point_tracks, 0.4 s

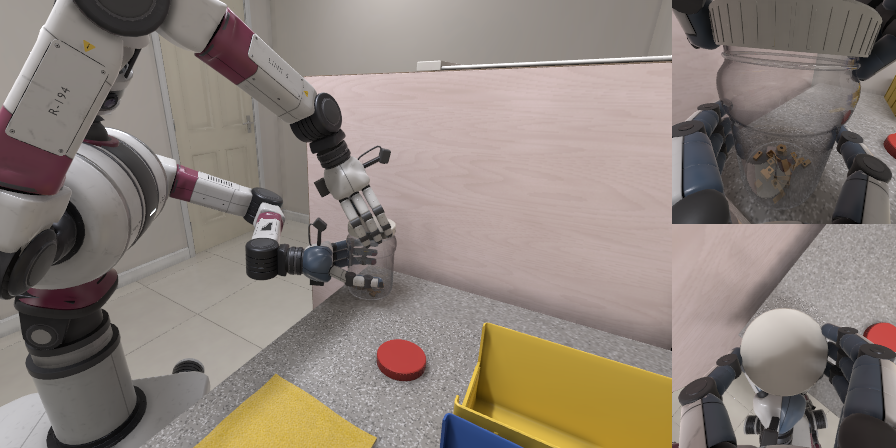R 68 3 706, 44 81 38, 15 35 -92, 90, tips 0 -54 145, 23 50 147, 0 53 147, -23 46 147. L 77 88 739, 100 7 0, -3 36 -93, 114, tips 0 66 144, 23 -65 146, 0 -65 146, -23 -66 146. Camera 404, -1 -93 -35
0: (342.5, 172.9, 0.661)
1: (362.4, 215.3, 0.757)
2: (375.4, 234.7, 0.655)
3: (0.000, -0.054, 0.145)
4: (0.023, 0.050, 0.147)
5: (0.000, 0.053, 0.147)
6: (-0.023, 0.046, 0.147)
10: (314.9, 261.1, 0.739)
11: (374.0, 281.1, 0.676)
12: (369.5, 251.2, 0.801)
13: (0.000, 0.066, 0.144)
14: (0.023, -0.065, 0.146)
15: (0.000, -0.065, 0.146)
16: (-0.023, -0.066, 0.146)

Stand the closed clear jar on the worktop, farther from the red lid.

0: (357.8, 168.0, 0.644)
1: (377.1, 213.1, 0.734)
2: (390.4, 229.8, 0.646)
3: (0.000, -0.024, 0.142)
4: (0.023, 0.030, 0.146)
5: (0.000, 0.032, 0.146)
6: (-0.023, 0.031, 0.146)
10: (293.8, 258.0, 0.738)
11: (351.1, 278.3, 0.674)
12: (350.0, 247.8, 0.803)
13: (0.000, 0.069, 0.144)
14: (0.023, -0.068, 0.146)
15: (0.000, -0.067, 0.147)
16: (-0.023, -0.068, 0.146)
